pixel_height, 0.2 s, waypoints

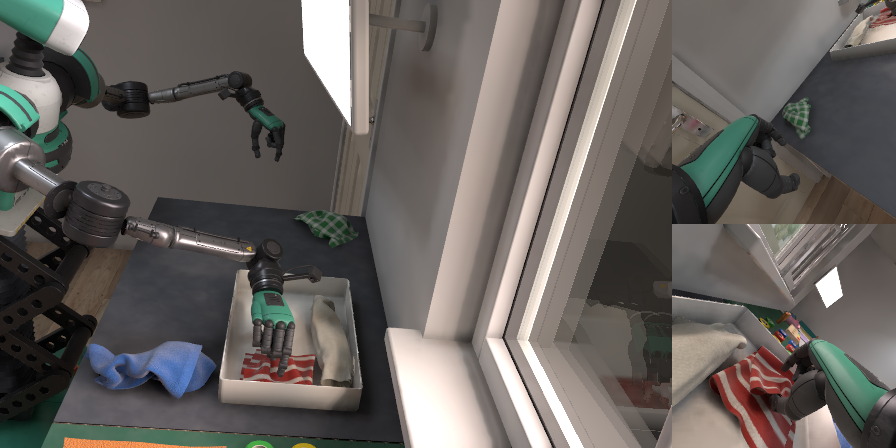R -8 772 958, 3 87 -48, 29 -47 -83, 24, tips 15 19 124, 15 74 126, 6 43 74, -10 40 66, -21 39 60. L -107 661 1732, 8 99 -14, -88 14 45, 31, tips 15 -15 124, 15 -78 125, 6 -43 74, -10 -40 66, -21 -39 60. Base. Camera 808, 6 44 90, 99 -13 0

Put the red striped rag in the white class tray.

R273365036500500500501t500500500i500500500m499500500r500500499l500500500 L267154147500500500501t500500500i500500500m499500500r500500500l500500500 B500500500
